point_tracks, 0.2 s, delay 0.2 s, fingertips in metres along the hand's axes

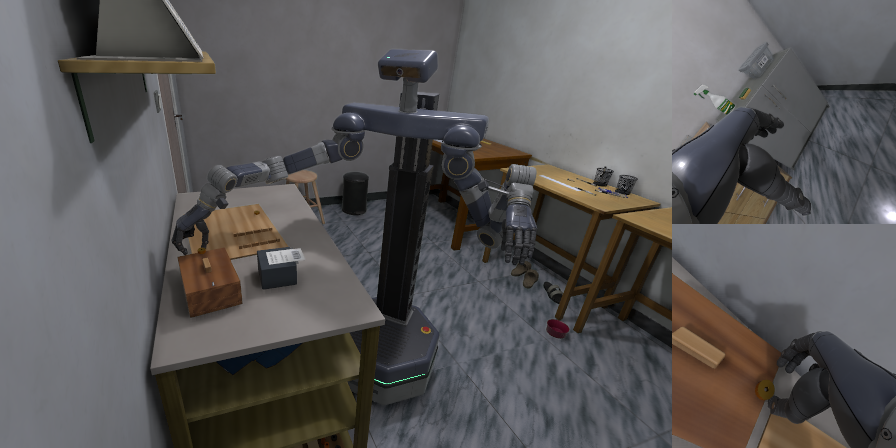R -447 75 1141, -3 90 43, -88 18 -44, 40, tips 14 19 124, 24 74 125, 6 74 125, -10 40 66, -21 39 60. L 484 81 1028, -9 96 25, 28 -22 93, 96, tips 15 12 123, 21 -106 124, 4 -106 125, -13 -107 122, -28 -104 102. Base. Camera 680, 3 -90 -44
0: (187.3, 211.9, 1.089)
1: (202.8, 244.8, 1.155)
2: (182.7, 248.9, 1.128)
3 thumb: (0.014, 0.019, 0.124)
4 index: (0.024, 0.074, 0.125)
5 middle: (0.006, 0.074, 0.125)
6 ring: (-0.010, 0.040, 0.066)
7 little: (-0.021, 0.039, 0.060)
10: (515.2, 210.5, 0.997)
11: (503.0, 246.0, 1.082)
12: (509.6, 258.1, 0.973)
13 thumb: (0.015, 0.012, 0.123)
14 index: (0.021, -0.106, 0.124)
15 middle: (0.004, -0.106, 0.125)
16 ring: (-0.013, -0.107, 0.122)
17 little: (-0.028, -0.104, 0.102)
base: (0.000, 0.000, 0.000)

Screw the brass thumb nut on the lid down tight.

0: (195.0, 213.1, 1.086)
1: (210.2, 245.9, 1.152)
2: (190.1, 250.1, 1.125)
3 thumb: (0.015, 0.019, 0.124)
4 index: (0.023, 0.074, 0.125)
6 ring: (-0.010, 0.041, 0.065)
10: (515.1, 210.5, 0.997)
11: (502.9, 246.0, 1.082)
12: (509.6, 258.1, 0.973)
